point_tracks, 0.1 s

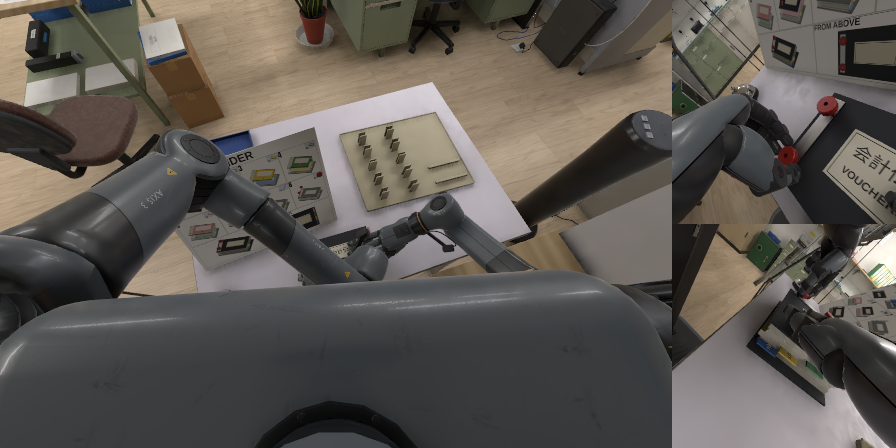R 138 81 803, -24 40 88, -92 20 -34, 28, tips 58 103 74, 33 142 96, 6 153 101, -22 145 97. L -42 141 715, 0 38 93, 100 4 -1, 22, tips 18 -29 123, 25 -68 124, 6 -68 125, -13 -41 57. Base. Head -4 68. Camera 1500, 0 -38 -93
0: (398.5, 235.5, 0.697)
1: (387.3, 248.0, 0.811)
2: (373.7, 251.7, 0.795)
3: (0.058, 0.103, 0.074)
4: (0.033, 0.142, 0.096)
5: (0.006, 0.153, 0.101)
6: (-0.022, 0.145, 0.097)
10: (316.6, 264.9, 0.604)
11: (327.2, 275.6, 0.715)
12: (311.5, 275.0, 0.715)
13: (0.018, -0.029, 0.123)
14: (0.025, -0.068, 0.124)
15: (0.006, -0.068, 0.125)
16: (-0.013, -0.041, 0.057)
base: (0.000, 0.000, 0.000)
head: (-0.066, 1.185)

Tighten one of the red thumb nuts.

0: (396.4, 237.4, 0.704)
1: (386.2, 249.8, 0.817)
2: (376.7, 252.5, 0.808)
3: (0.058, 0.104, 0.074)
4: (0.032, 0.140, 0.099)
5: (0.005, 0.131, 0.120)
10: (316.8, 264.5, 0.605)
11: (328.2, 275.3, 0.715)
12: (310.7, 274.6, 0.716)
13: (0.017, -0.026, 0.123)
14: (0.025, -0.070, 0.124)
15: (0.006, -0.070, 0.125)
16: (-0.013, -0.041, 0.058)
